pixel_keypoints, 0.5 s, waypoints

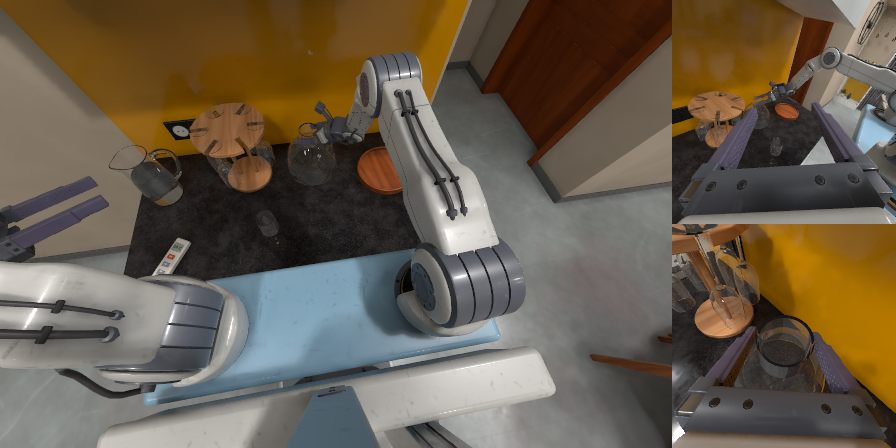R -109 -322 890, -67 -19 72, 59 -72 37, 80. L -373 -46 379, 68 -56 47, 72 41 -56, 80. Camera 1611, 0 -45 -89

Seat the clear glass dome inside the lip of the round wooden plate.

R490360497462373502475354492 L152523499
